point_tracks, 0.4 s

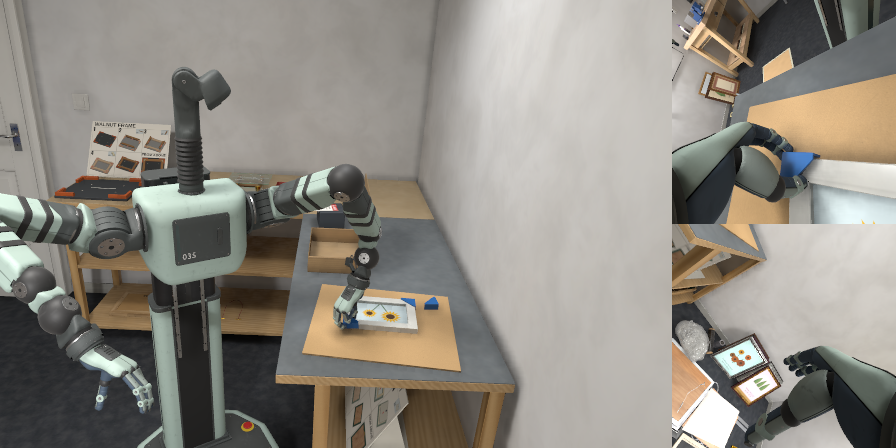R -390 332 911, 9 99 6, 99 -8 -15, 81, tips 13 -10 103, 18 89 104, 3 90 105, -11 90 102. L 35 279 1431, 16 83 53, 74 -46 49, 30, tips 12 -17 104, 20 -60 105, 5 -60 105, -9 -34 52. Base. Camera 831, 5 -92 -38
0: (115.7, 339.3, 0.904)
1: (98.1, 403.9, 0.918)
2: (148.6, 402.4, 0.903)
3: (0.013, -0.010, 0.103)
4: (0.018, 0.089, 0.104)
5: (0.003, 0.090, 0.105)
6: (-0.011, 0.090, 0.102)
10: (340.4, 287.7, 1.367)
11: (353.2, 314.4, 1.444)
12: (340.6, 324.1, 1.419)
13: (0.012, -0.017, 0.104)
14: (0.020, -0.060, 0.105)
15: (0.005, -0.060, 0.105)
16: (-0.009, -0.034, 0.052)
base: (0.000, 0.000, 0.000)

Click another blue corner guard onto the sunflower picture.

0: (115.7, 339.2, 0.904)
1: (98.1, 403.8, 0.918)
2: (148.5, 402.4, 0.903)
10: (343.5, 285.9, 1.375)
11: (356.8, 312.0, 1.452)
12: (342.9, 322.7, 1.425)
13: (0.012, -0.014, 0.104)
14: (0.020, -0.065, 0.105)
15: (0.005, -0.064, 0.105)
